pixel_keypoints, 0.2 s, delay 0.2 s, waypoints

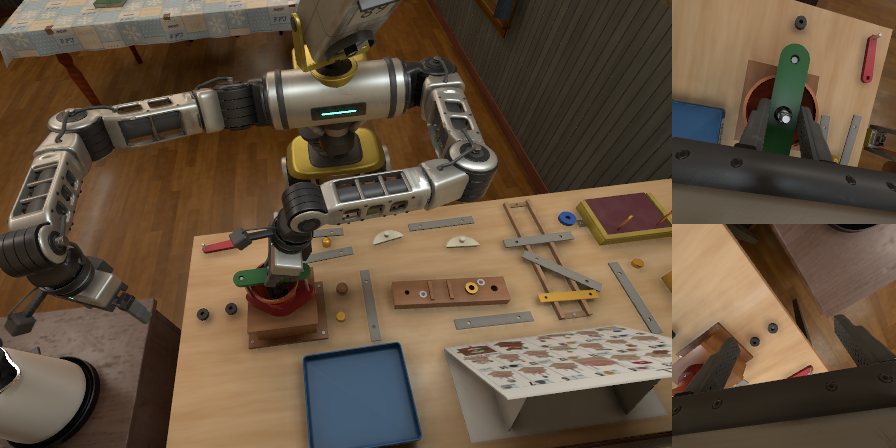R -399 154 652, 4 57 82, -97 -19 18, 107. L -126 93 696, -38 57 73, -11 -81 57, 31. Base. Camera 827, -4 -57 -82

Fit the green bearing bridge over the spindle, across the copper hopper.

R239580501311636500252613500 L453526514435567498436580524 B500500500
